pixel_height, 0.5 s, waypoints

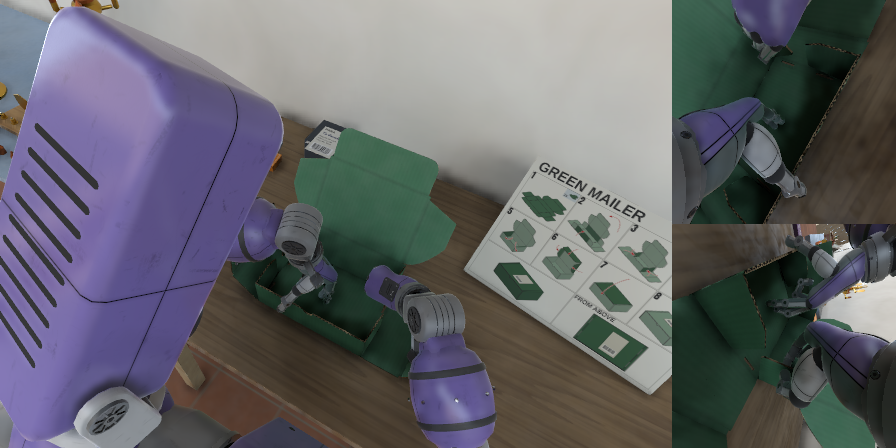R 161 725 431, 36 76 54, -87 6 50, 0, tips 17 38 106, 19 51 108, 6 44 65, -10 41 59. L -19 746 406, -39 88 -26, -73 -47 -49, 96, tips 15 9 123, 24 -106 124, 7 -105 124, -10 -40 66. Base. Camera 788, 5 77 64, 100 -6 0

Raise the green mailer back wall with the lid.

R385301041534499483501t503518488i504481484m500501498r500501498 L303302033497500503500t499498500i500500500m500475494r500500500 B500500500
